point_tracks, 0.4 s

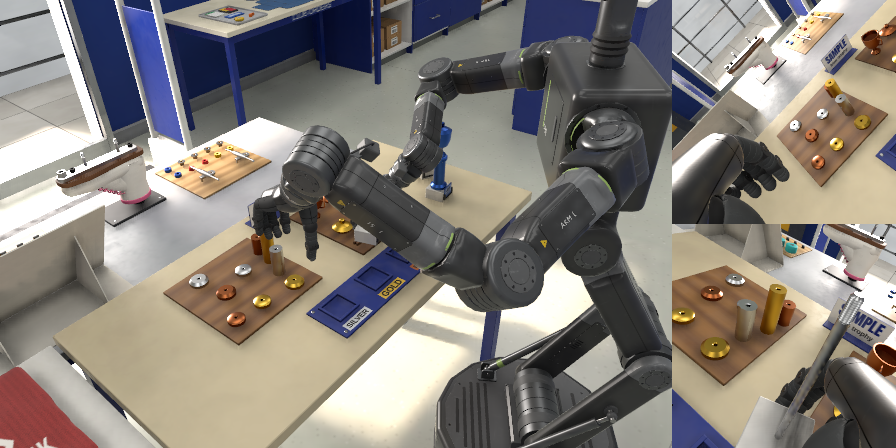R 82 7 1390, -8 95 29, -91 -19 37, 50, tips 15 15 125, 23 79 125, 6 79 125, -10 43 56, -22 42 51. L -64 26 923, 5 81 58, 58 45 -68, 69, tips 15 -5 124, 21 -89 126, 4 -89 125, -12 -89 122, -28 -91 108. Base. Camera 926, -6 -82 -58
0: (373.7, 177.7, 1.355)
1: (382.0, 228.5, 1.377)
2: (355.5, 223.0, 1.402)
3: (0.015, 0.015, 0.125)
4: (0.023, 0.079, 0.125)
5: (0.006, 0.079, 0.125)
6: (-0.010, 0.043, 0.056)
7: (-0.022, 0.042, 0.051)
10: (288.2, 175.1, 0.853)
11: (310.7, 252.0, 0.893)
12: (281.3, 226.5, 0.953)
13: (0.015, -0.005, 0.124)
14: (0.021, -0.089, 0.126)
15: (0.004, -0.089, 0.125)
16: (-0.012, -0.089, 0.122)
17: (-0.028, -0.091, 0.108)
base: (0.000, 0.000, 0.000)

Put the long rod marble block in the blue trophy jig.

0: (382.0, 214.7, 1.335)
1: (381.4, 265.3, 1.361)
2: (363.4, 256.7, 1.391)
3: (0.019, 0.056, 0.111)
4: (0.022, 0.057, 0.121)
5: (0.005, 0.058, 0.119)
6: (-0.011, 0.043, 0.056)
10: (288.2, 175.2, 0.853)
11: (310.8, 252.2, 0.892)
12: (281.3, 226.5, 0.953)
13: (0.015, -0.004, 0.124)
15: (0.004, -0.088, 0.125)
17: (-0.028, -0.091, 0.109)
